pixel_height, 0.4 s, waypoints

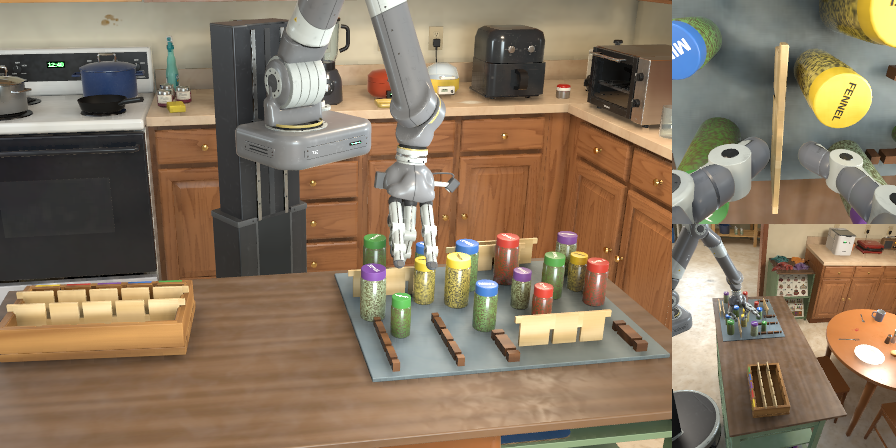R 124 557 1356, -11 99 -12, 14 -11 -98, 20, tips 0 -23 176, 30 125 157, 0 21 178, -30 124 157. Base. Camera 660, 0 35 94, 100 0 0

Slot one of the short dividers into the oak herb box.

R398265070500500500499t500499500i500500500m500501500r500500500 B500500500
